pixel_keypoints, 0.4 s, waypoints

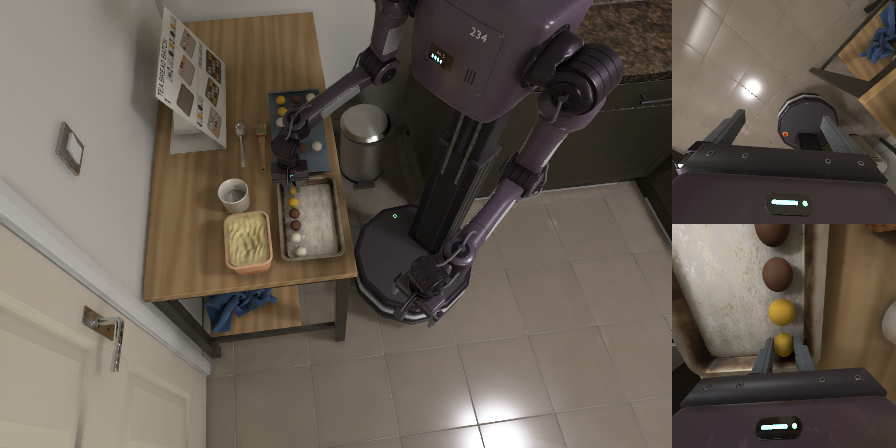R -140 -113 1426, 0 49 87, -99 11 -6, 27. L 198 210 1131, 0 49 87, -68 -64 36, 110. Base. Camera 2014, 1 -49 -87

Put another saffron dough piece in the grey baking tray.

R452414503465446503448448503 L584596500558595500595648500 B500500500
